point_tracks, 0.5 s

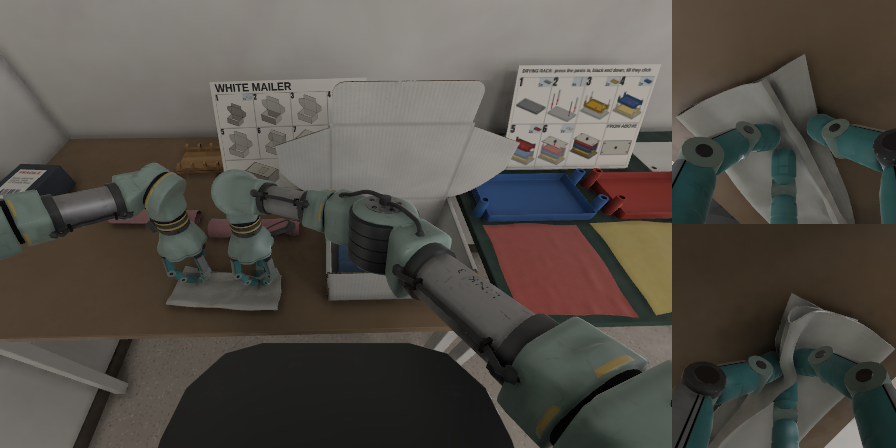R -178 125 683, 0 77 63, 0 63 -77, 5, tips 0 -7 145, 10 7 147, -10 7 146. L -323 120 685, 0 77 64, -1 -64 77, 17, tips 0 27 147, 10 -6 146, -10 -6 147. Base. Head 0 50. Camera 625, 0 -64 -77
0: (248.9, 238.6, 0.607)
1: (259.4, 272.8, 0.692)
2: (257.3, 281.0, 0.673)
3: (0.000, -0.007, 0.145)
4: (0.010, 0.007, 0.147)
5: (-0.010, 0.007, 0.146)
10: (178.9, 236.1, 0.609)
11: (199.1, 268.3, 0.700)
12: (193.3, 280.7, 0.671)
13: (0.000, 0.027, 0.147)
14: (0.010, -0.006, 0.146)
15: (-0.010, -0.006, 0.147)
base: (0.000, 0.000, 0.000)
head: (0.001, 0.872)

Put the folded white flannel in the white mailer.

0: (248.9, 238.6, 0.607)
1: (259.2, 273.6, 0.690)
2: (257.4, 280.3, 0.675)
3: (0.000, -0.001, 0.142)
4: (0.010, 0.006, 0.146)
5: (-0.010, 0.006, 0.146)
10: (179.0, 236.0, 0.609)
11: (198.5, 269.5, 0.697)
12: (193.9, 279.3, 0.674)
13: (0.000, 0.015, 0.147)
15: (-0.010, -0.006, 0.146)
